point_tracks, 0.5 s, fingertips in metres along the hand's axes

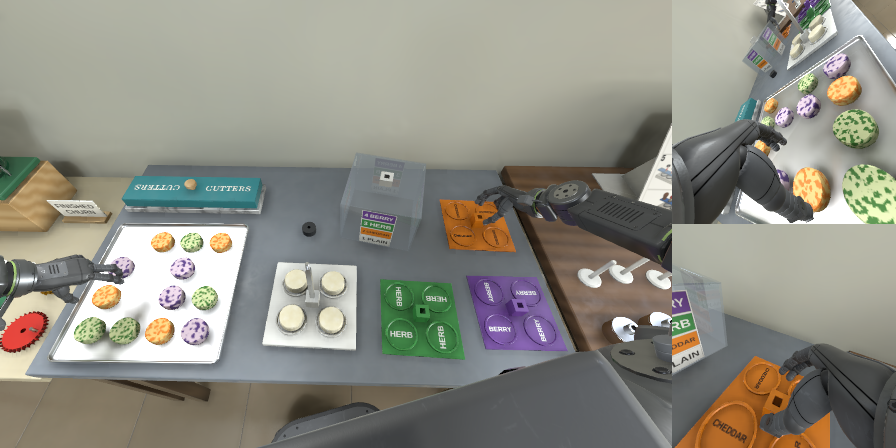R 385 -33 766, -47 51 72, 5 -80 60, 52, tips 13 7 104, 20 72 106, 5 72 105, -8 33 56, -18 33 50. L -508 138 625, -7 50 87, -83 46 -33, 74, tips 12 4 104, 20 -82 105, 5 -83 105, -8 -34 55, -18 -33 50. Base. Camera 655, 0 -60 -80
0: (525.8, 182.1, 0.679)
1: (486.3, 221.3, 0.745)
2: (479.4, 199.7, 0.788)
3 thumb: (0.013, 0.007, 0.104)
4 index: (0.020, 0.072, 0.106)
5 middle: (0.005, 0.072, 0.105)
6 ring: (-0.008, 0.033, 0.056)
7 little: (-0.018, 0.033, 0.050)
10: (52.9, 267.1, 0.521)
11: (70.8, 299.9, 0.609)
12: (119.4, 276.4, 0.640)
13 thumb: (0.012, 0.004, 0.104)
14 index: (0.020, -0.082, 0.105)
15 middle: (0.005, -0.083, 0.105)
16 ring: (-0.008, -0.034, 0.055)
17 little: (-0.018, -0.033, 0.050)
base: (0.000, 0.000, 0.000)

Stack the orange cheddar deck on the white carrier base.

0: (525.9, 182.1, 0.680)
1: (486.3, 221.3, 0.745)
2: (479.4, 199.7, 0.788)
4 index: (0.020, 0.071, 0.105)
6 ring: (-0.008, 0.033, 0.055)
7 little: (-0.018, 0.033, 0.051)
10: (53.1, 269.9, 0.538)
11: (69.7, 301.3, 0.626)
12: (117.4, 278.6, 0.658)
17 little: (-0.017, -0.033, 0.050)
